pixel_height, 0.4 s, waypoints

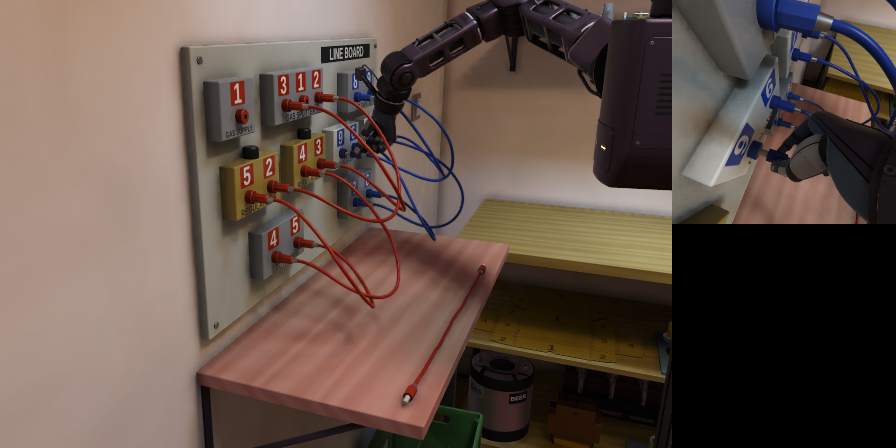R 50 264 1366, -61 77 -19, 38 50 78, 2, tips 11 30 105, 13 51 106, 5 38 53, -8 36 47, -18 35 42. Base. Camera 547, 0 30 95, 100 0 0

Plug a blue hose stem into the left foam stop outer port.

R354151284499506496498t504526488i505474488r500500501l500500500 B500500500
